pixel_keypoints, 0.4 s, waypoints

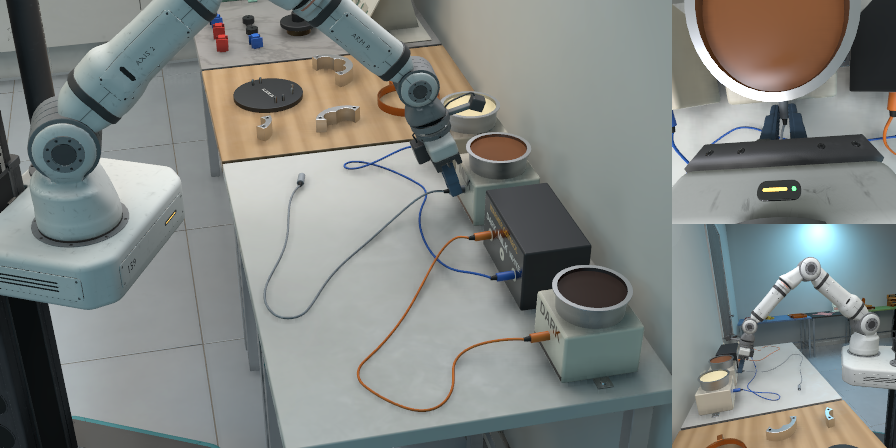R 210 -68 2000, 34 76 55, 19 52 -83, 13. Base. Camera 1074, -3 -84 -54

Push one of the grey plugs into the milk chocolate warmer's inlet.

R596361500612431504620452496 B500500500
